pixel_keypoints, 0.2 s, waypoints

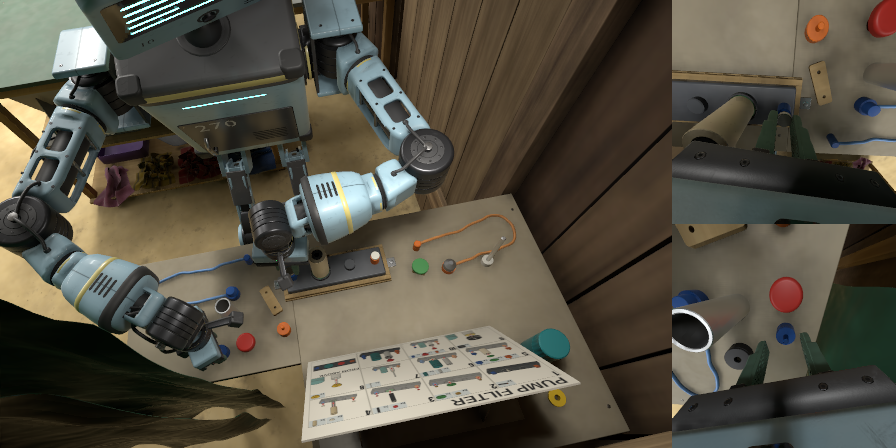R -262 269 824, 5 48 87, 52 74 -44, 44. L -106 104 868, 6 49 87, -100 4 5, 19. Base. Camera 889, -6 -48 -87

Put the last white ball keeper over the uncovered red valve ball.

R359664500374663500385702500 L444534512448567511460567511 B499500500
